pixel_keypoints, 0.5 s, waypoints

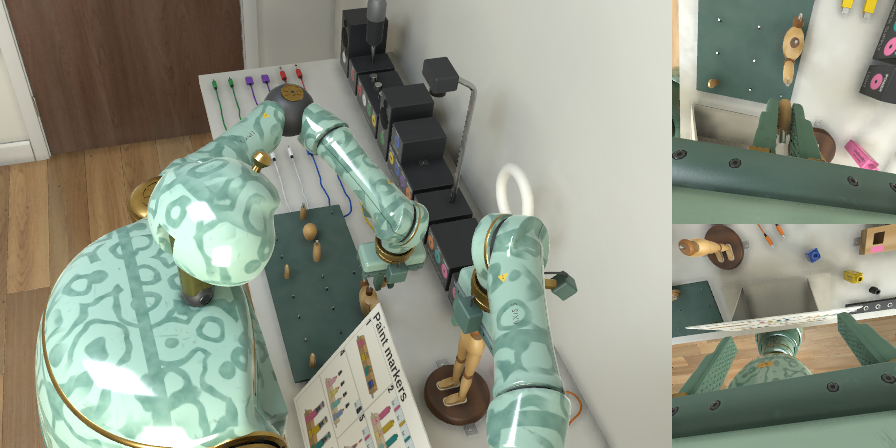R 193 172 1045, -4 69 72, 34 69 -64, 110. L 89 108 1449, -9 54 84, 97 -16 20, 14. Base. Camera 1322, 4 -69 -72

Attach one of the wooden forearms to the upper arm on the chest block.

R658605500 L558565520553607519543609521 B500500500
